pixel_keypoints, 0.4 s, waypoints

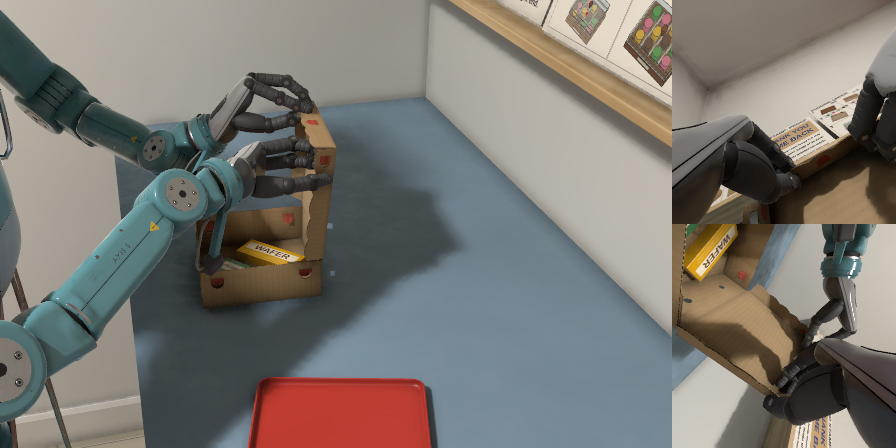R -19 -69 1106, 97 0 22, -18 -58 79, 17, tips 22 39 124, 21 71 125, 4 72 125. L -45 -162 1206, 99 11 -1, -10 90 43, 0, tips 15 -39 124, 21 -48 125, 5 -50 125. Base. Camera 1475, 0 -87 -48

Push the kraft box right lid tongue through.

R392417500486426507483413494t502517494i500500500m500500500 L383314500467338500468318500t504473487i497523488m500509495 B500500500
